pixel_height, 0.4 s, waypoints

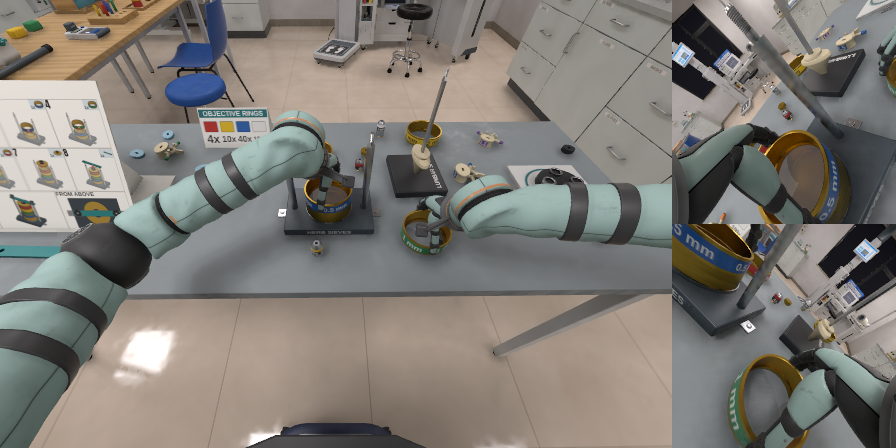R 194 444 333, 0 100 0, 0 0 100, 81, tips 13 -16 100, 18 94 101, 4 93 104. L -16 395 402, 1 100 0, -25 0 -97, 81, tips 13 16 100, 18 -94 101, 3 -93 104. Base. Head 0 36. Camera 473, 0 79 62, 100 0 0

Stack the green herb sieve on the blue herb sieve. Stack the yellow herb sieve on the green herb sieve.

R425228028500500500500t498508502i499486504m501489502 L327188080500500501500t500502499i500499499m500499499 B500500500
